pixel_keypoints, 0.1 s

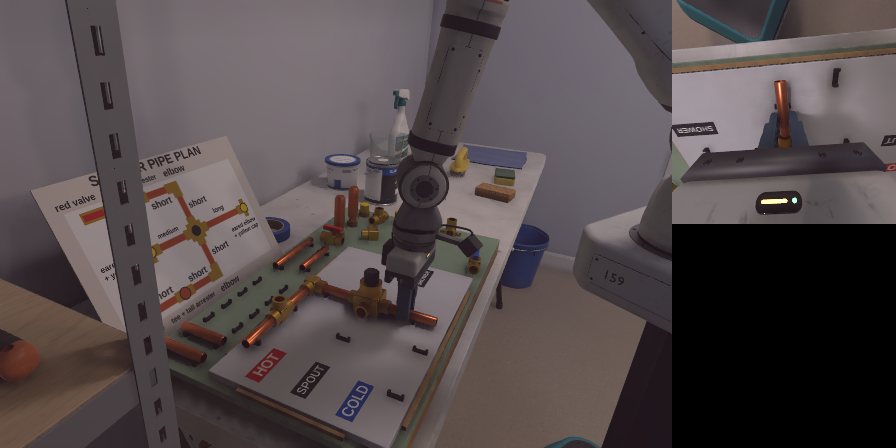R 115 140 772, -4 91 41, -45 35 -82, 14. Base. Camera 509, 3 -91 -40

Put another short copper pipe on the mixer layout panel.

R572528504566619497562629512
